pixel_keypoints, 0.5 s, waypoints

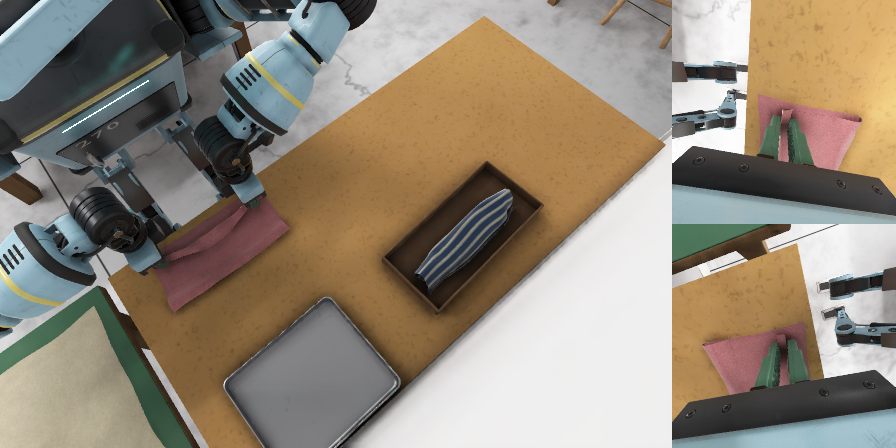R -358 71 831, 4 40 91, -59 -73 35, 12. L -181 -55 876, 5 38 92, 59 74 -34, 12. Base. Camera 796, -4 -39 -92

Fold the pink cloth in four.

R289502510324549506314525511 L394404509415458506404437510 B500500500
